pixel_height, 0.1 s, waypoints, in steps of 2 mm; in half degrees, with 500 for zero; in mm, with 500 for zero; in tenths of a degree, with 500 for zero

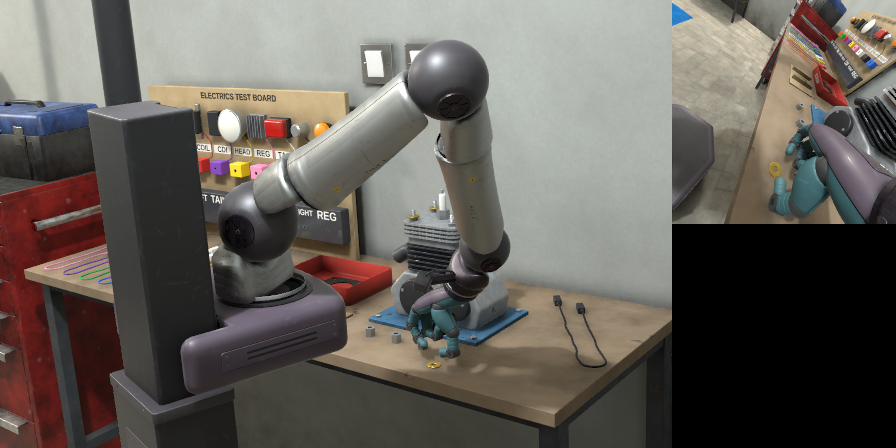R 117 631 1462, 0 100 0, -56 0 83, 20, tips 17 22 107, 17 72 108, 6 43 74, -10 40 66, -22 39 59. Base. Camera 1451, -2 26 97, 100 7 0

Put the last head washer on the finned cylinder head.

R434362402500500500499t501501500m500500500r500501500l500500500 B500501500
